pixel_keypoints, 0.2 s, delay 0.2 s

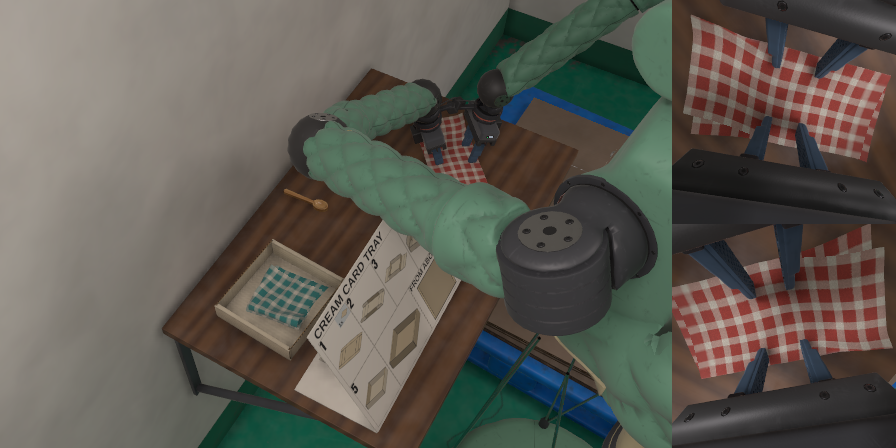R 336 -185 2016, -17 61 77, -19 -79 58, 45. L 250 -175 2004, 26 54 80, 19 79 -59, 34. Base. Camera 1534, -1 -59 -81

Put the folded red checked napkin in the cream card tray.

R647338500636402501628376499 L591348500601406500596382500 B500500500
